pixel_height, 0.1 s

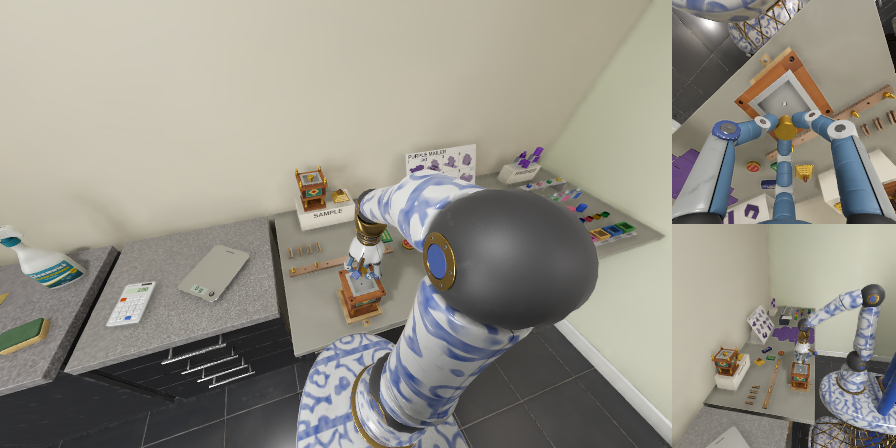R 81 561 371, 1 100 1, -63 0 78, 20, tips 0 -16 146, 17 9 146, -16 10 146. Base. Camera 759, 0 70 71, 100 0 0

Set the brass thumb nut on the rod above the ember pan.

R362273187500500500486t500511495i485492492m516492492
